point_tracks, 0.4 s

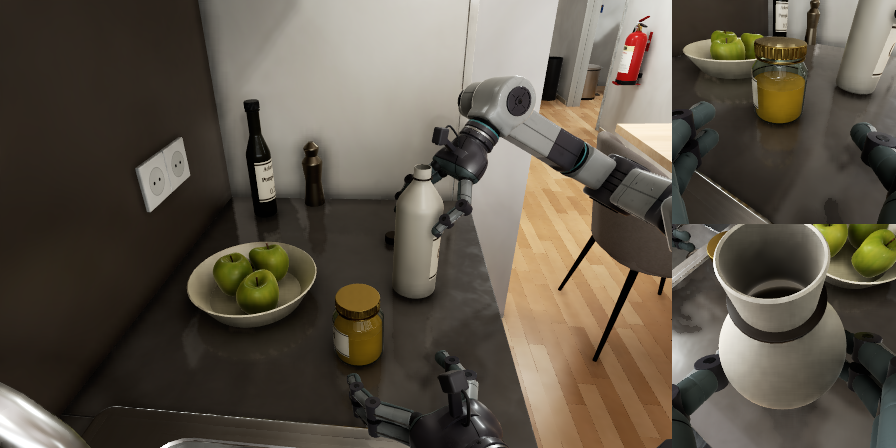R 141 -11 738, -58 81 2, -52 -39 76, 67, tips 0 -43 145, 12 41 146, -12 40 147. L 82 187 551, -36 -25 90, 93 -21 31, 105, tips 0 62 145, 12 -60 146, -12 -60 147. Camera 492, -4 -88 -48
0: (462.6, 157.0, 0.736)
1: (438.5, 226.8, 0.706)
2: (403.4, 206.8, 0.771)
3: (0.000, -0.043, 0.145)
4: (0.012, 0.041, 0.146)
5: (-0.012, 0.040, 0.147)
10: (460.2, 441.2, 0.443)
11: (444.1, 359.0, 0.571)
12: (354.9, 391.0, 0.532)
13: (0.000, 0.062, 0.145)
14: (0.012, -0.060, 0.146)
15: (-0.012, -0.060, 0.147)

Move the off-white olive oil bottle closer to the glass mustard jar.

0: (462.5, 161.4, 0.740)
1: (435.6, 229.3, 0.715)
2: (406.7, 212.6, 0.769)
3: (0.000, -0.009, 0.136)
4: (0.012, 0.012, 0.140)
5: (-0.012, 0.012, 0.141)
10: (460.8, 441.8, 0.442)
11: (444.6, 359.3, 0.570)
12: (355.1, 391.4, 0.531)
15: (-0.012, -0.060, 0.146)
